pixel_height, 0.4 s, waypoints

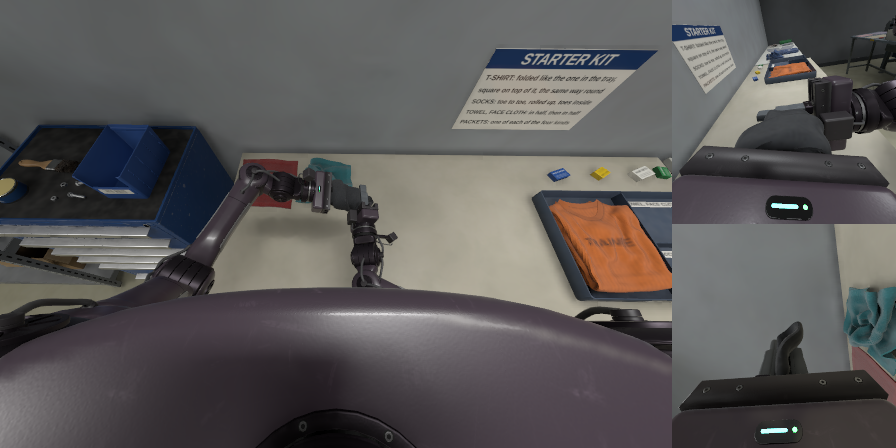R 78 565 398, -1 -2 100, -24 97 1, 13. L 53 553 369, 97 23 0, -5 23 -97, 15. Base. Head 0 63. Camera 814, 0 89 45, 100 0 0

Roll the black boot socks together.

R361190251500500501496 L350197259500500502501 B500500500 E500500
